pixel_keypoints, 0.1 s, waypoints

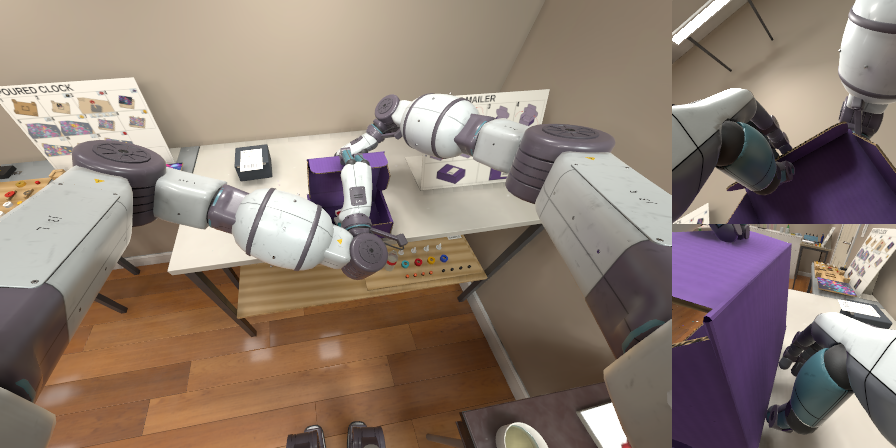R 42 -125 835, -6 87 50, -99 -1 -10, 56, tips 21 20 153, 30 96 155, 6 96 154. L 37 -144 656, -14 -50 86, 6 86 51, 7, tips 22 -47 152, 30 -75 155, 6 -75 154. Base. Head -4 53. Camera 1510, 0 -60 -80

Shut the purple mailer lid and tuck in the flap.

R515387501522442500501441502t500500500i500500500m500501500 L525441485514428494513408490t500504501i500498499m500498500 B500500500
